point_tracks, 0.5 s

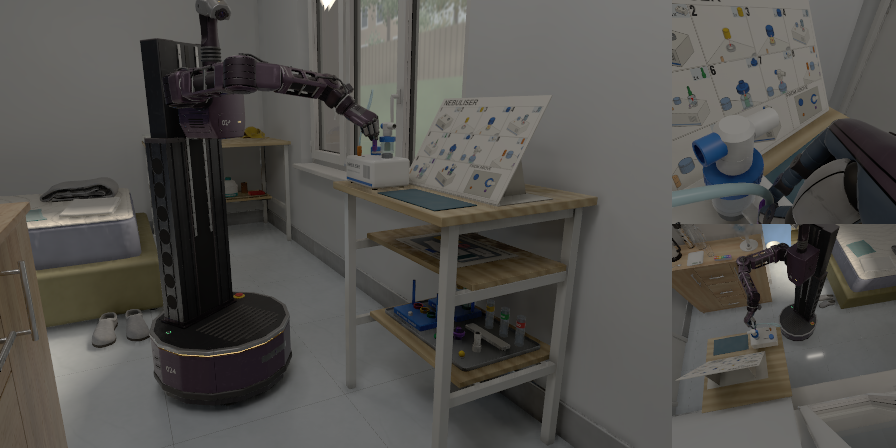R 116 -259 1381, 36 74 58, 74 15 -65, 0, tips 13 27 105, 15 42 105, 5 37 56, -8 35 50, -18 34 45. Base. Camera 1024, -1 -97 -25
0: (360.6, 100.8, 1.312)
1: (371.0, 136.3, 1.388)
2: (376.3, 136.5, 1.375)
3: (0.013, 0.027, 0.105)
4: (0.015, 0.042, 0.105)
5: (0.005, 0.037, 0.056)
6: (-0.008, 0.035, 0.050)
7: (-0.018, 0.034, 0.045)
base: (0.000, 0.000, 0.000)

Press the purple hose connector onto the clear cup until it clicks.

0: (361.4, 107.1, 1.317)
1: (371.2, 142.4, 1.393)
2: (376.5, 142.7, 1.380)
3: (0.013, 0.038, 0.102)
4: (0.016, 0.032, 0.101)
